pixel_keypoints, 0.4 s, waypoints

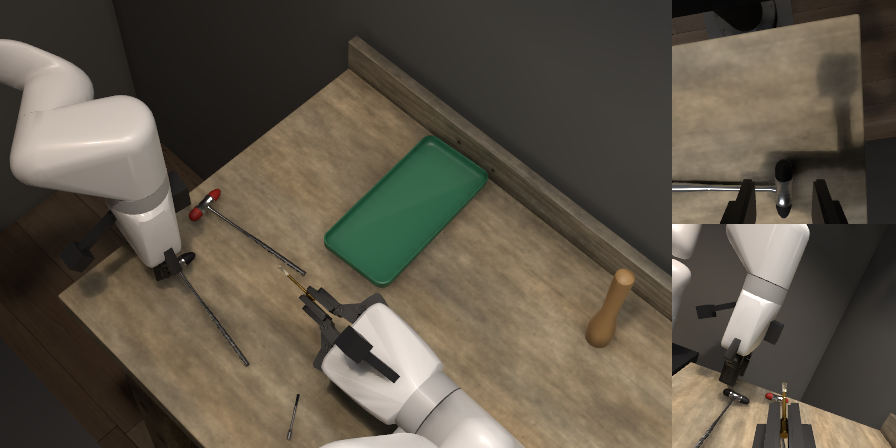R -15 94 1263, -70 -62 35, 66 -75 0, 5. L -228 35 1407, 0 52 86, -58 -70 42, 38. Camera 2136, 0 -52 -85

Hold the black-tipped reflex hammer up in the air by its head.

R562729500480633500491613500 L309484519
